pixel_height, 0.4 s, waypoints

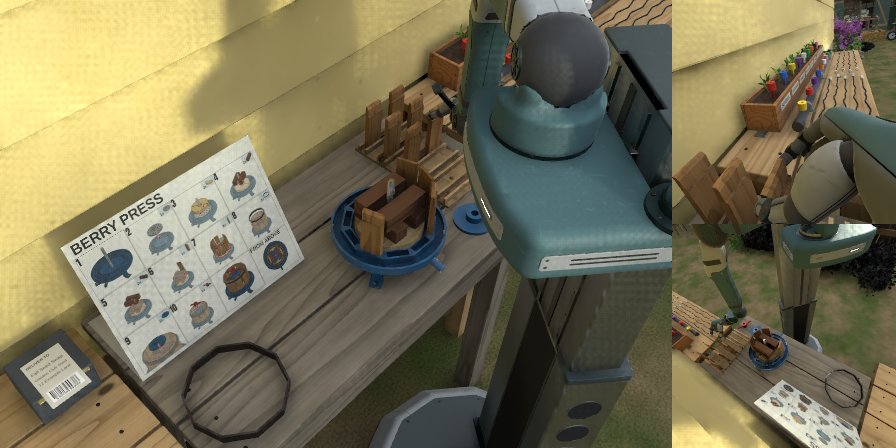R 235 1016 1323, -53 65 54, 71 -1 71, 27, tips 15 17 124, 15 74 125, 7 44 69. Base. Camera 1153, 0 73 68, 100 1 0

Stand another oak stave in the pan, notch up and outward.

R435082214492484480485t500504499i500497500m500500500 B500500500
